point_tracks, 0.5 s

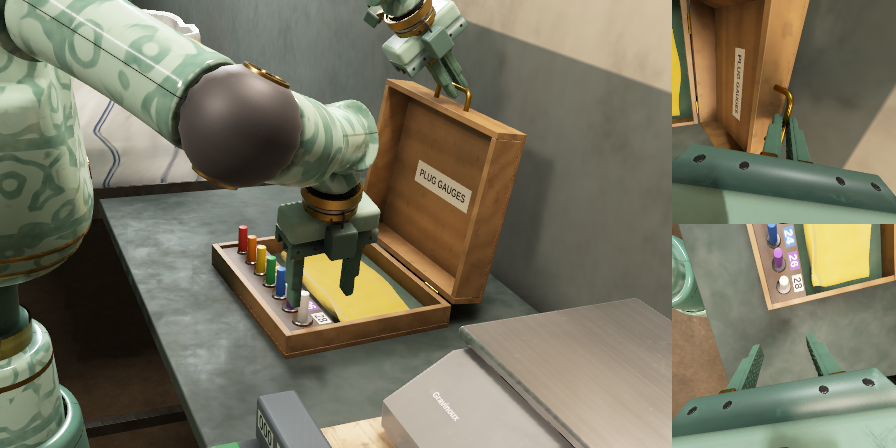R -19 79 1046, -10 82 56, 90 -17 40, 60. L 176 -205 1271, 53 63 57, 73 -68 8, 8. Base. Camera 1426, 7 -92 -39
0: (328.8, 206.1, 0.979)
1: (289.4, 295.0, 1.030)
2: (349.2, 281.8, 1.062)
10: (415.4, 22.6, 1.202)
11: (460.5, 78.2, 1.272)
12: (447.0, 90.8, 1.270)
base: (0.000, 0.000, 0.000)

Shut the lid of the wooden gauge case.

0: (329.3, 206.3, 0.979)
1: (289.7, 295.1, 1.030)
2: (349.5, 282.0, 1.062)
10: (397.7, 13.5, 1.185)
11: (438.1, 76.8, 1.254)
12: (424.5, 87.3, 1.251)
